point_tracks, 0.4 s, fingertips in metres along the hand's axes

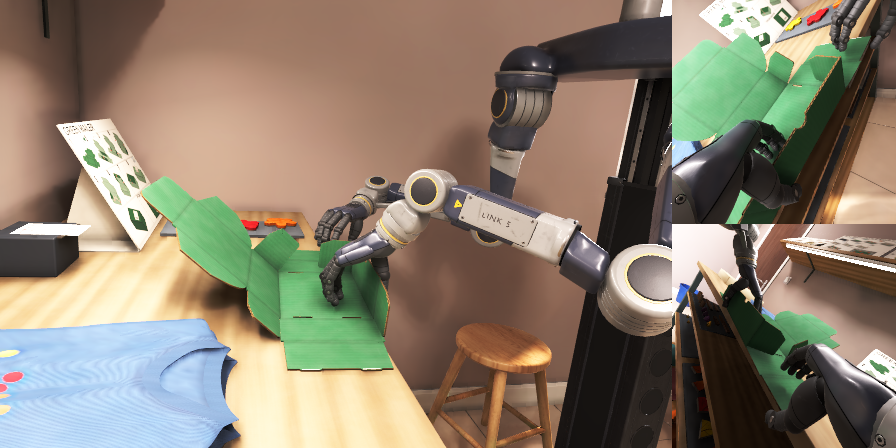R 4 62 1100, -34 91 -25, -40 -38 -83, 63, tips 15 8 124, 21 86 125, 4 87 125, -12 87 122, -27 86 109. L 38 129 828, -4 96 27, 92 14 -36, 59, tips 15 -11 124, 21 -83 125, 4 -87 124, -12 -78 122, -28 -80 109. Base. Camera 331, 7 -97 -23
0: (353.8, 203.4, 1.131)
1: (343.8, 255.6, 1.135)
2: (329.5, 243.6, 1.066)
3 thumb: (0.015, 0.008, 0.124)
4 index: (0.021, 0.086, 0.125)
5 middle: (0.004, 0.087, 0.125)
6 ring: (-0.012, 0.087, 0.122)
7 little: (-0.027, 0.086, 0.109)
10: (360.5, 231.3, 0.796)
11: (378.4, 301.5, 0.814)
12: (335.9, 292.7, 0.842)
13 thumb: (0.015, -0.011, 0.124)
14 index: (0.021, -0.083, 0.125)
15 middle: (0.004, -0.087, 0.124)
16 ring: (-0.012, -0.078, 0.122)
17 little: (-0.028, -0.080, 0.109)
base: (0.000, 0.000, 0.000)

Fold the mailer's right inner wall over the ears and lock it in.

0: (344.8, 182.3, 1.112)
1: (335.5, 235.7, 1.112)
2: (323.5, 221.7, 1.039)
3 thumb: (0.015, 0.007, 0.124)
7 little: (-0.027, 0.088, 0.109)
10: (359.7, 236.7, 0.798)
11: (379.3, 305.9, 0.816)
12: (338.3, 298.7, 0.844)
13 thumb: (0.015, -0.012, 0.124)
14 index: (0.021, -0.082, 0.125)
15 middle: (0.004, -0.084, 0.125)
